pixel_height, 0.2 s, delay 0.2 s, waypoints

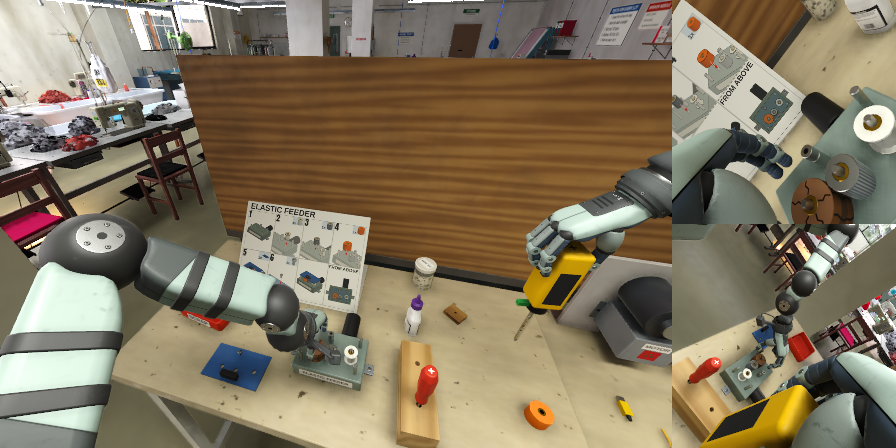R 319 269 280, 0 100 0, -99 0 13, 35, tips 12 11 104, 18 58 106, 3 59 105, -12 59 102. L -46 578 362, -1 100 -1, -26 -1 -97, 62, tips 13 -2 105, 20 -77 106, 6 -76 106, -8 -34 55. Base. Camera 673, 0 56 83, 100 0 0

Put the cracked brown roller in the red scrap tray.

R559268405500501500486t504544483i499476491m501484494r501494499 L316346069500500499501t500500500i500500500m500500500r500500500 B500500500
